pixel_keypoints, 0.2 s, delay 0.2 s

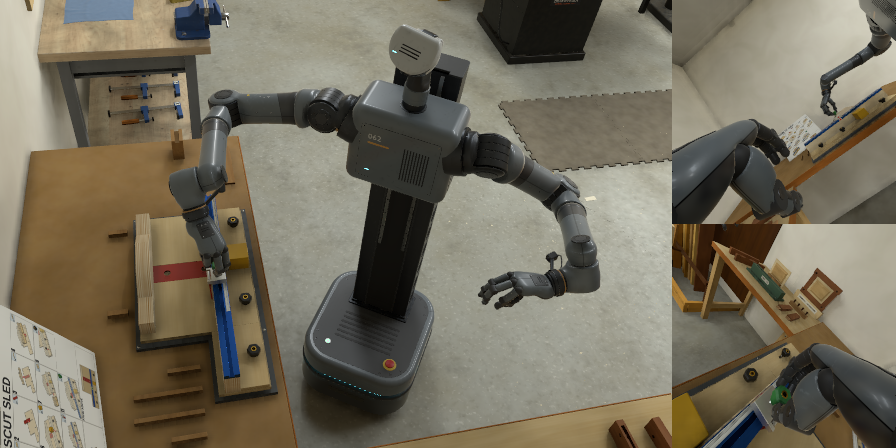R -301 101 1672, -7 71 70, 54 62 -57, 19, tips 15 30 123, 25 66 124, 6 64 124, -14 43 56. L 377 183 1596, -71 58 40, 67 37 65, 49, tips 17 -14 123, 27 -79 124, 6 -79 124, -13 -40 67. Base. Camera 1454, 8 -69 -72

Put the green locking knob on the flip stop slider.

R379510500379555497383564502t504519493i499488496m500492497r500500500 L696571500663619501646605499t500500500i500501500m500500500r500500500 B500500500
